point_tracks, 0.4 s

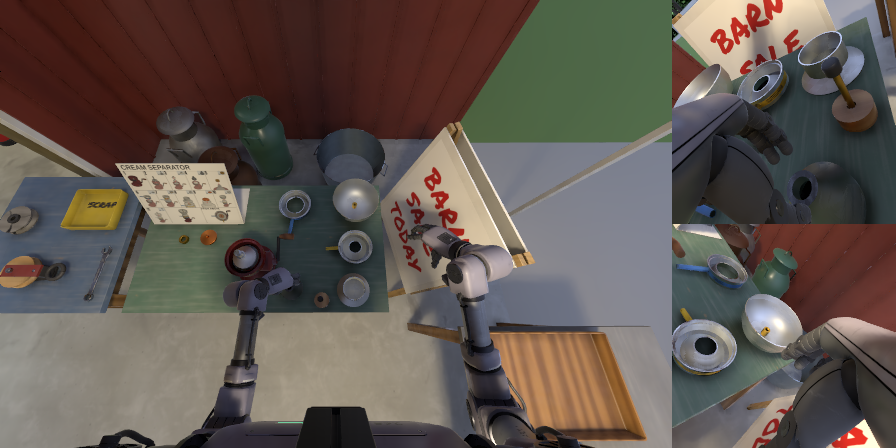R 280 83 721, 0 36 93, -50 -81 31, 96, tips 15 -12 123, 26 105 124, 5 106 125, -16 106 122, -40 102 103. L -183 237 853, 0 36 93, -87 47 -18, 49, tips 15 -15 124, 23 -79 125, 5 -79 126, -11 -40 66, -27 -38 59. Base. Head 0 69. Camera 987, 0 -36 -93
0: (437.8, 237.3, 0.609)
1: (433.4, 264.2, 0.703)
2: (411.0, 233.8, 0.739)
3: (0.015, -0.012, 0.123)
4: (0.026, 0.105, 0.124)
5: (0.005, 0.106, 0.125)
6: (-0.016, 0.106, 0.122)
7: (-0.040, 0.102, 0.103)
10: (279.5, 281.7, 0.741)
11: (278.5, 290.0, 0.847)
12: (295.0, 280.6, 0.859)
13: (0.015, -0.015, 0.124)
14: (0.023, -0.079, 0.125)
15: (0.005, -0.079, 0.126)
16: (-0.011, -0.040, 0.066)
17: (-0.027, -0.038, 0.059)
base: (0.000, 0.000, 0.000)
head: (0.000, 1.200)

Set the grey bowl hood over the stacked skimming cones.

0: (437.7, 237.3, 0.609)
1: (433.3, 264.2, 0.703)
2: (410.9, 233.8, 0.739)
10: (280.0, 281.3, 0.759)
11: (278.9, 289.7, 0.864)
12: (295.1, 280.4, 0.877)
13: (0.015, -0.014, 0.124)
head: (-0.002, 1.200)
